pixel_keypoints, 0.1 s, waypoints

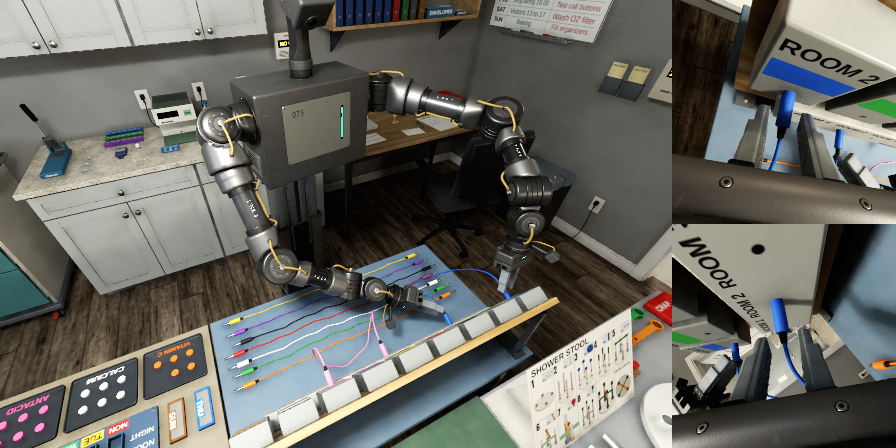R 311 266 971, 94 33 5, -20 46 87, 27. L 492 180 914, -3 92 39, -84 19 -50, 27. Base. Camera 944, -1 -77 -64

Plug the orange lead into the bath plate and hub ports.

R548576525587590525581596524 L669514513655572512664566511 B500500500
